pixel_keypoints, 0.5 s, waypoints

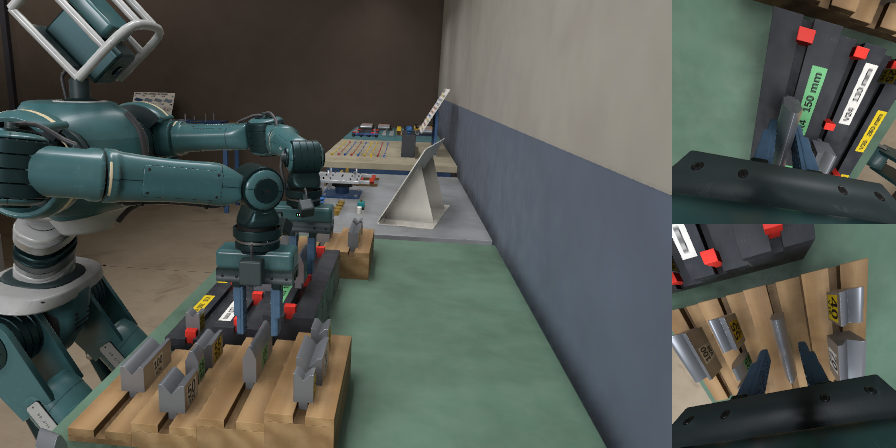R -114 150 853, -2 97 24, 99 5 -10, 40. L -64 81 1095, -3 97 24, -99 -6 11, 20. Base. Camera 470, 3 -97 -24

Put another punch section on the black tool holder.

R421570512 L467484506460575505471576507 B500500500
